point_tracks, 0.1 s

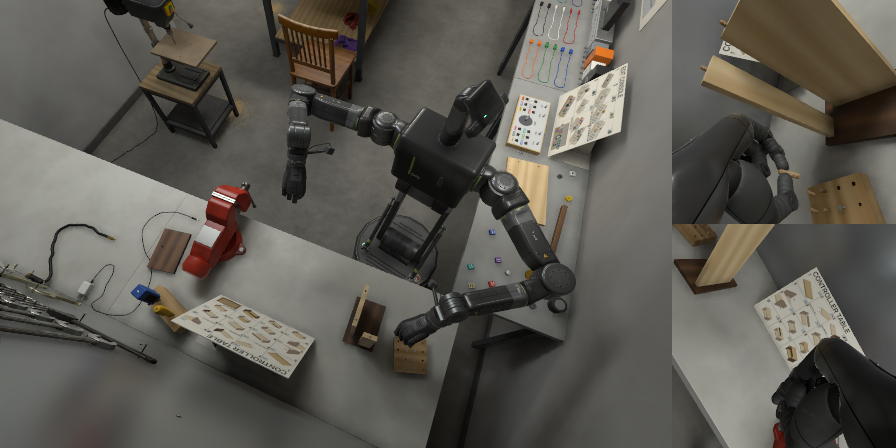R -133 -95 1190, -17 40 90, 0 91 -41, 0, tips 21 44 80, 18 47 124, 6 44 74, -10 40 66, -23 39 60. L 237 377 1144, -2 66 75, 98 -14 15, 0, tips 18 -36 106, 20 -53 108, 6 -44 67, -10 -42 59, -21 -40 54. Base. Camera 1380, -1 -41 -91
0: (299.4, 177.9, 1.082)
1: (297.0, 193.2, 1.194)
2: (296.7, 198.3, 1.186)
3: (0.021, 0.044, 0.080)
4: (0.018, 0.047, 0.124)
5: (0.006, 0.044, 0.074)
6: (-0.010, 0.040, 0.066)
7: (-0.023, 0.039, 0.060)
10: (412.6, 319.6, 1.054)
11: (408.6, 334.9, 1.146)
12: (402.9, 336.0, 1.143)
13: (0.018, -0.036, 0.106)
14: (0.020, -0.053, 0.108)
15: (0.006, -0.044, 0.067)
16: (-0.010, -0.042, 0.059)
17: (-0.021, -0.040, 0.054)
base: (0.000, 0.000, 0.000)

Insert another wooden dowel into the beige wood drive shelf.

0: (299.5, 177.9, 1.082)
1: (297.0, 193.3, 1.194)
2: (296.8, 198.3, 1.186)
3: (0.022, 0.044, 0.081)
4: (0.017, 0.047, 0.125)
7: (-0.022, 0.039, 0.061)
10: (403.6, 308.6, 1.033)
11: (399.6, 325.3, 1.125)
12: (393.7, 325.9, 1.122)
13: (0.018, -0.038, 0.105)
14: (0.020, -0.050, 0.106)
16: (-0.011, -0.042, 0.059)
